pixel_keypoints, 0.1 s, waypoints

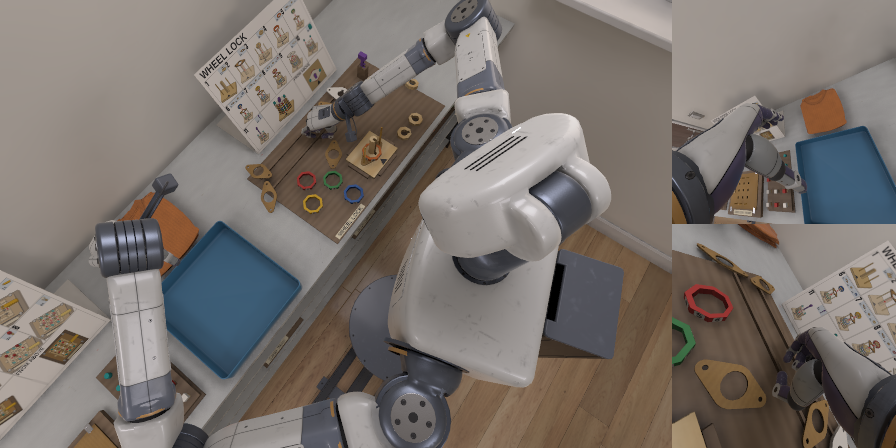R -55 -279 1175, -7 26 96, -100 -3 -7, 7, tips 18 31 107, 18 62 108, 6 43 74, -10 40 66, -21 39 59. L -350 48 672, 3 33 94, 94 32 -15, 96, tips 15 12 123, 21 -106 124, 4 -106 125, -13 -107 122, -28 -104 102. Base. Camera 1880, -3 -33 -94

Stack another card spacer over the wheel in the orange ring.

R485344496487374496482374497t499500499i500500500m500500500r500500500l500500500 L269506501 B500500500
